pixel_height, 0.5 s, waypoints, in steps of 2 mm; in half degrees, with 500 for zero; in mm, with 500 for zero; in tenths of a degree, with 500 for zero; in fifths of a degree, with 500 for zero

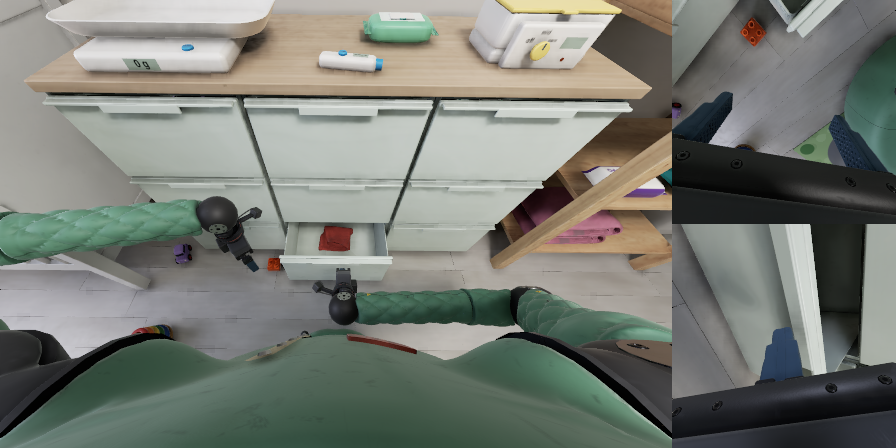R 30 795 304, 1 64 76, 1 -76 64, 0. L -276 643 307, 0 100 0, 57 0 -82, 110. Base. Head 0 56. Camera 1044, 1 84 54, 100 -1 0

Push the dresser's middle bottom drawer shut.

R342271124500500500500 L246252201500500500500 B500500501
